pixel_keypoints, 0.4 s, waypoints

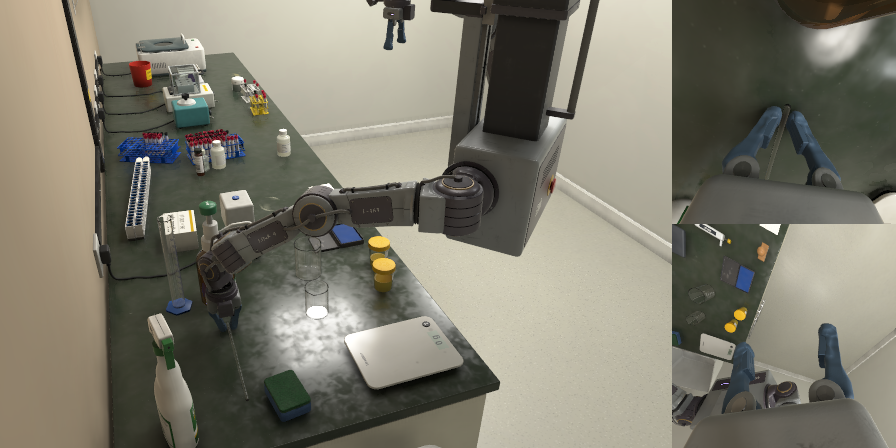R 157 -485 1544, 0 86 51, 48 -44 75, 72. L -249 231 1336, 3 83 56, 96 -18 23, 7. Camera 892, 0 -86 -51

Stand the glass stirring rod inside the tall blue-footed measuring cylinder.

R561157500551233500565222500 L386587501400644501387648500
